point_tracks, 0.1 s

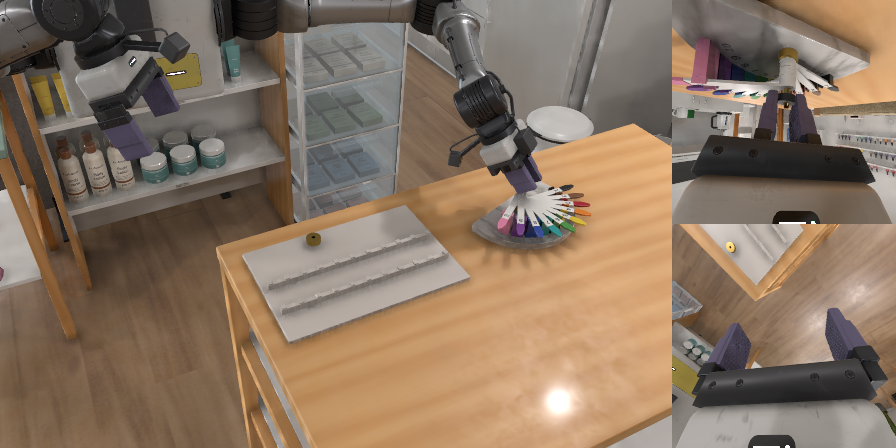R -241 -127 835, 34 74 58, -14 65 -75, 94. L 348 -78 1175, 56 78 28, 53 -59 61, 18. Base. Camera 768, 0 -77 -64
0: (97.8, 41.3, 0.765)
1: (163.8, 102.4, 0.877)
2: (132.8, 150.0, 0.792)
10: (494.3, 125.7, 1.141)
11: (529.9, 174.4, 1.186)
12: (522.7, 185.9, 1.163)
base: (0.000, 0.000, 0.000)

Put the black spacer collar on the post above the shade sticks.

0: (97.6, 41.3, 0.765)
1: (163.6, 102.4, 0.877)
2: (132.6, 150.0, 0.792)
10: (493.2, 127.1, 1.146)
11: (527.8, 178.4, 1.183)
12: (524.0, 184.4, 1.171)
